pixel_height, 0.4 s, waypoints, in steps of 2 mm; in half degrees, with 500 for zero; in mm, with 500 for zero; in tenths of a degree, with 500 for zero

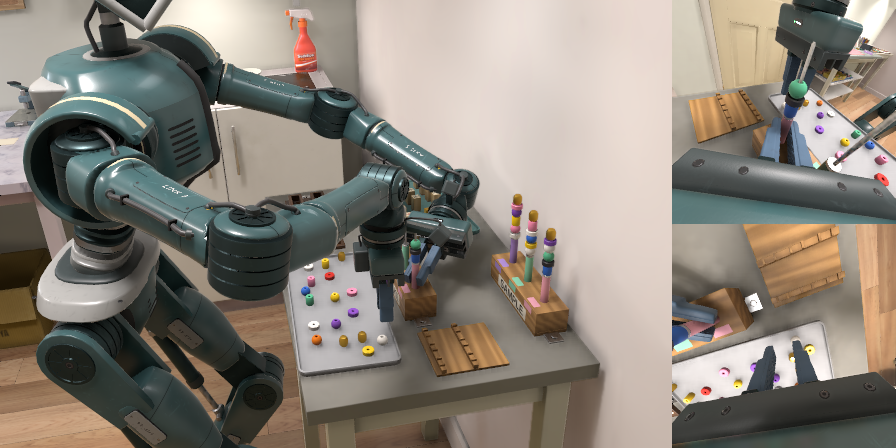R 42 618 881, 0 100 0, 6 0 -100, 25. L 97 612 960, -47 34 -81, -87 0 50, 11. Base. Camera 1478, -3 47 88, 100 6 0

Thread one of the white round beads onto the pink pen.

R381325419500496500500 L415274433500500500489 B500500500
